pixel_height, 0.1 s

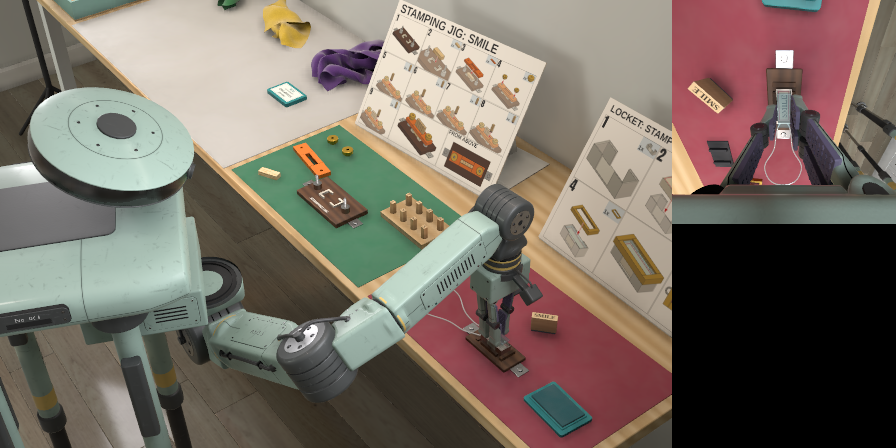R 205 1145 1150, 0 100 0, -82 0 -57, 16. Base. Camera 1199, -4 62 78, 100 6 0

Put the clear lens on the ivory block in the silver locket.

R496329048500500500494 B500500500
